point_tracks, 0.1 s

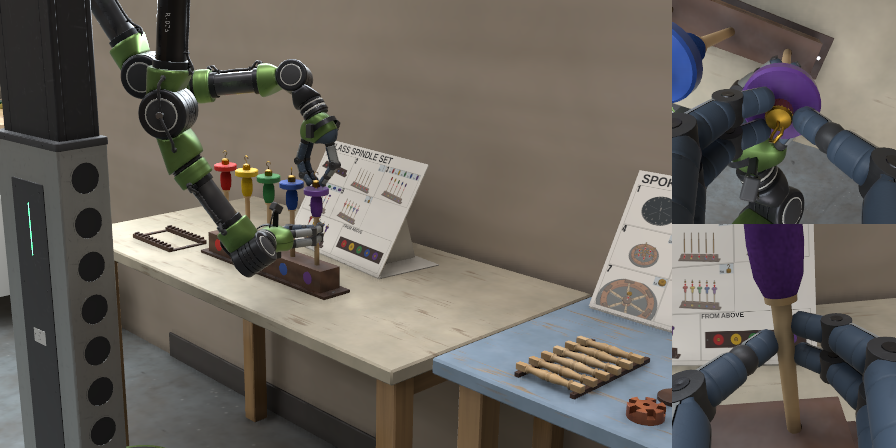R -50 13 2210, 76 -17 63, 65 19 -73, 6, tips 0 -11 145, 12 12 145, -12 12 146. L -42 -101 2181, -3 96 28, 83 19 -53, 12, tips 0 14 144, 12 -15 146, -12 -15 146. Base. Camera 740, 0 -96 -26
0: (271.6, 238.2, 2.134)
1: (309.7, 227.7, 2.219)
2: (317.0, 230.0, 2.200)
3: (0.000, -0.011, 0.145)
4: (0.012, 0.012, 0.145)
5: (-0.012, 0.012, 0.146)
10: (318.1, 126.3, 2.147)
11: (322.4, 179.5, 2.172)
12: (310.9, 177.3, 2.190)
13: (0.000, 0.014, 0.144)
14: (0.012, -0.015, 0.146)
15: (-0.012, -0.015, 0.146)
base: (0.000, 0.000, 0.000)

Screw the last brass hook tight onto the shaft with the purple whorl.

0: (272.2, 239.0, 2.132)
1: (310.6, 228.4, 2.216)
2: (316.2, 230.1, 2.202)
3: (0.000, 0.001, 0.139)
4: (0.012, 0.002, 0.141)
5: (-0.012, 0.002, 0.142)
10: (317.8, 126.5, 2.146)
11: (320.0, 179.4, 2.174)
12: (313.2, 177.9, 2.186)
13: (0.000, 0.008, 0.141)
14: (0.012, -0.008, 0.144)
15: (-0.012, -0.008, 0.144)
